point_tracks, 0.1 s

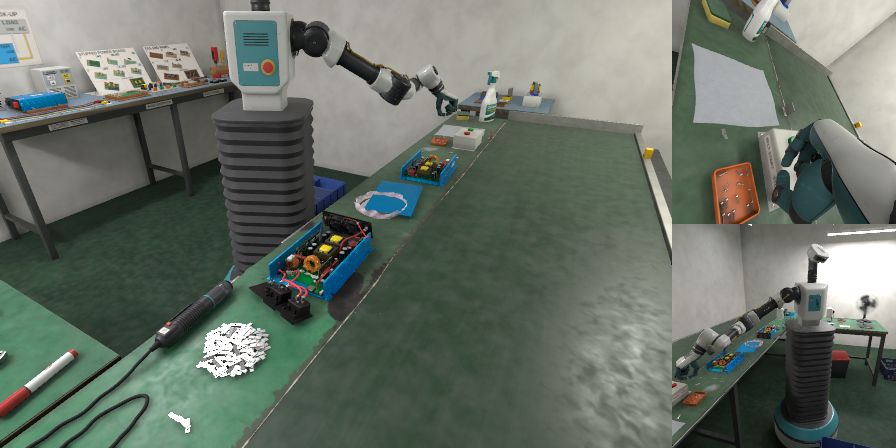R 506 -491 1793, 10 91 41, 92 -24 30, 0, tips 18 37 106, 19 57 108, 6 43 74, -10 40 66, -21 39 60. Base. Camera 556, 0 -88 -48
0: (445.3, 88.8, 1.744)
1: (443.2, 116.5, 1.790)
2: (446.8, 115.8, 1.796)
3: (0.018, 0.037, 0.106)
4: (0.019, 0.057, 0.108)
5: (0.006, 0.043, 0.074)
6: (-0.010, 0.040, 0.066)
7: (-0.021, 0.039, 0.060)
base: (0.000, 0.000, 0.000)

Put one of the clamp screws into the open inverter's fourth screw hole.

0: (444.8, 94.4, 1.754)
1: (441.9, 121.8, 1.800)
2: (445.6, 121.3, 1.805)
3: (0.017, 0.037, 0.106)
5: (0.007, 0.043, 0.074)
6: (-0.010, 0.040, 0.065)
